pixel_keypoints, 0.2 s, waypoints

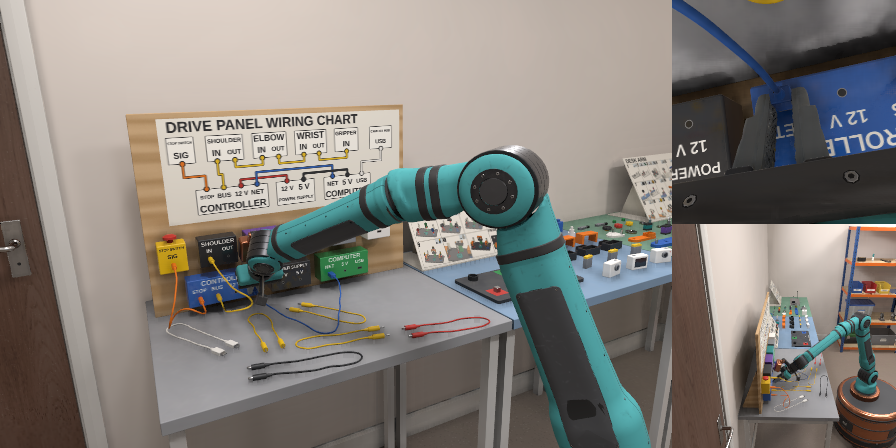R -222 175 1223, -28 50 82, -91 13 -39, 14. Camera 517, -4 -97 -24

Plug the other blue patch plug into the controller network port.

R423566508421591505414593510
